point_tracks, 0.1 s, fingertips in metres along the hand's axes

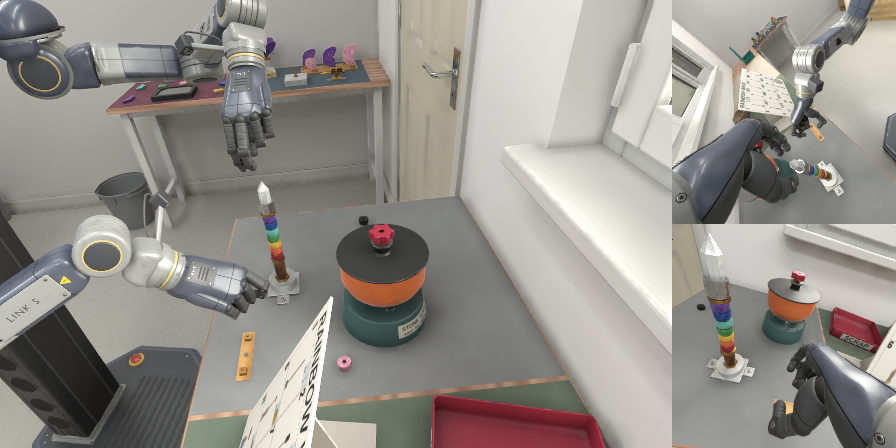R -166 125 694, 13 53 84, 99 0 -16, 29, tips 16 17 107, 16 78 108, 6 44 74, -10 40 66, -22 39 60. L -146 -115 685, 11 81 58, 2 -59 81, 36, tips 15 -22 124, 23 -72 125, 7 -73 126, -10 -40 66, -22 -39 60. Base. Camera 585, -8 -81 -58
0: (211.5, 264.7, 0.593)
1: (225.3, 295.2, 0.698)
2: (252.1, 296.0, 0.690)
3 thumb: (0.016, 0.017, 0.107)
4 index: (0.016, 0.078, 0.108)
5 middle: (0.006, 0.044, 0.074)
6 ring: (-0.010, 0.040, 0.066)
7 little: (-0.022, 0.039, 0.060)
10: (230.3, 84.2, 0.616)
11: (252.1, 148.1, 0.708)
12: (245.8, 162.9, 0.663)
13 thumb: (0.015, -0.022, 0.124)
14 index: (0.023, -0.072, 0.125)
15 middle: (0.007, -0.073, 0.126)
16 ring: (-0.010, -0.040, 0.066)
17 little: (-0.022, -0.039, 0.060)
base: (0.000, 0.000, 0.000)

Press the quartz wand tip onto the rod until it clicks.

0: (211.2, 264.2, 0.594)
1: (225.1, 294.8, 0.698)
2: (251.9, 295.6, 0.690)
3 thumb: (0.015, 0.017, 0.107)
4 index: (0.017, 0.078, 0.108)
7 little: (-0.021, 0.039, 0.060)
10: (215.4, 65.0, 0.631)
11: (238.5, 129.9, 0.724)
12: (231.4, 143.2, 0.678)
17 little: (-0.021, -0.039, 0.059)
